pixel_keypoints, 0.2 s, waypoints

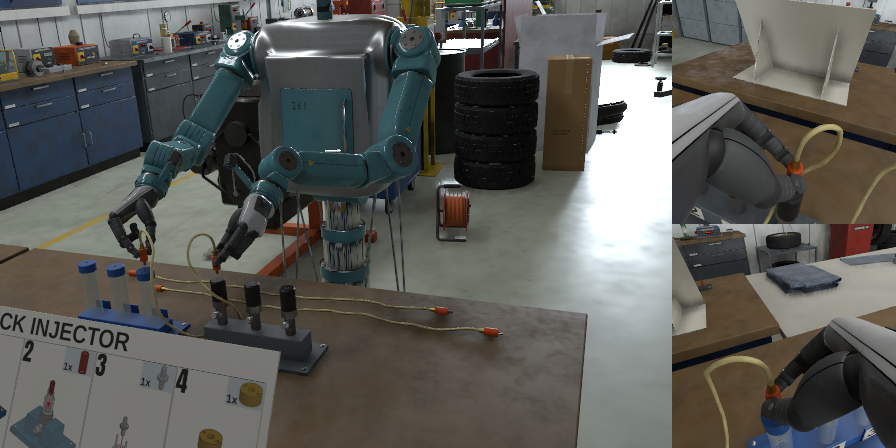R -370 50 1258, 39 86 -34, -88 23 -42, 3, tips 14 32 125, 16 56 126, 6 45 62. L -211 61 1196, -64 77 3, -31 -29 90, 3, tips 14 -33 124, 16 -57 126, 6 -46 62. Base. Camera 630, -5 -94 -34

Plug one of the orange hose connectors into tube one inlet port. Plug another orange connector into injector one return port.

R288464500310541499301545501t502515496i502485494m500500500 L425479501382553499383558503t502486496i502515495m500500500 B500500500
